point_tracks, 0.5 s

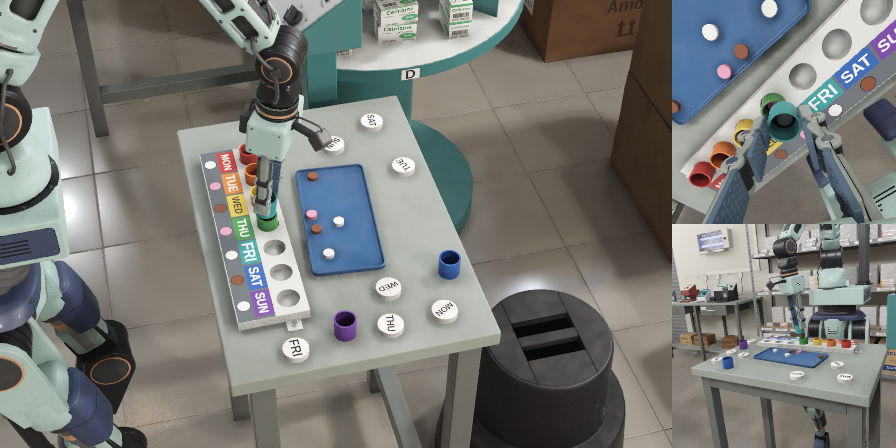R -109 -47 1786, -12 68 73, -28 68 -68, 34. Camera 1329, -1 -71 -71
0: (272.1, 138.2, 1.699)
1: (271.8, 182.3, 1.805)
2: (260.8, 204.5, 1.768)

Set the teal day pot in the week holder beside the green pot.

0: (281.3, 173.8, 1.697)
1: (278.2, 216.4, 1.801)
2: (268.4, 237.1, 1.769)
